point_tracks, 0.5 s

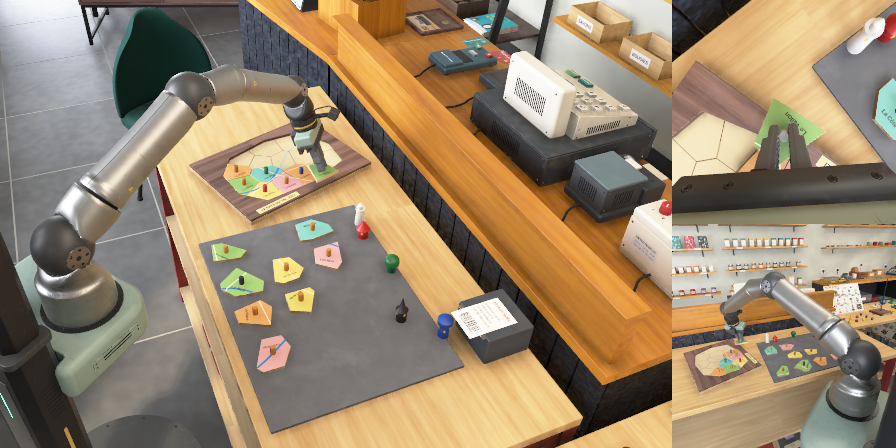R -39 -157 1801, 31 77 56, -17 62 -76, 10. Base. Camera 1134, 1 -76 -65
0: (305.3, 125.7, 1.734)
1: (321.5, 160.9, 1.813)
2: (319.3, 167.2, 1.790)
base: (0.000, 0.000, 0.000)

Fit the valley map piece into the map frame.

0: (301.7, 116.0, 1.800)
1: (317.6, 149.3, 1.882)
2: (317.4, 153.5, 1.866)
